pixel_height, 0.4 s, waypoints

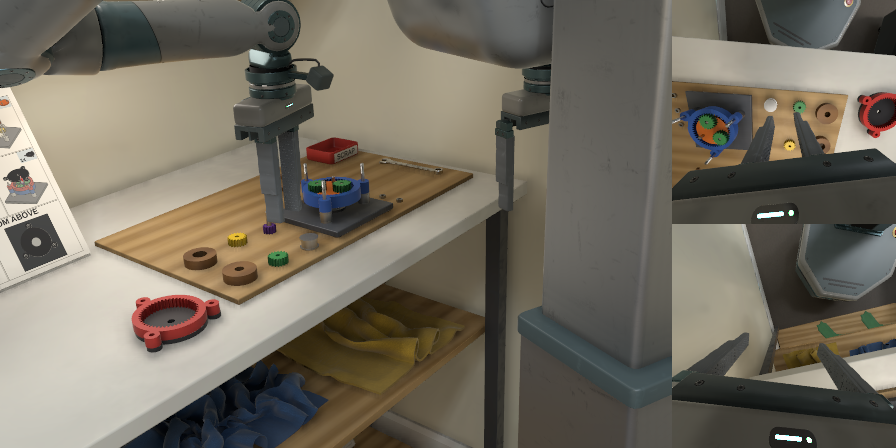R 295 454 1152, 0 100 0, -89 0 -45, 128. L -102 407 1034, 0 100 0, -48 0 -88, 37. Base. Camera 486, -3 39 92, 100 7 0

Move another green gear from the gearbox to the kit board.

R541191031 L309159114499425500500 B500500500
